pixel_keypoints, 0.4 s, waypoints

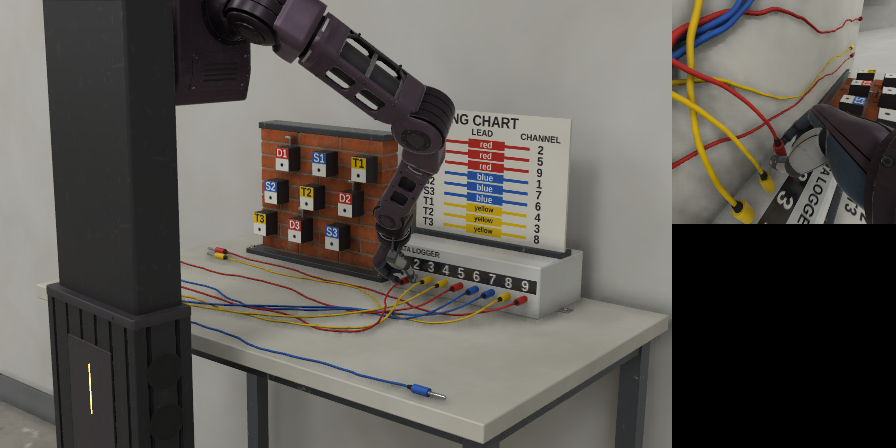R 137 110 1939, 60 64 48, -72 17 67, 7, tips 13 25 104, 13 53 106, 5 36 62, -9 34 55, -18 33 50. Base. Camera 561, 0 -98 -22

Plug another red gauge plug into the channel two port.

R533525500572581501564583499t500502499i500495499m500500501r500500499l500500500 B500500500
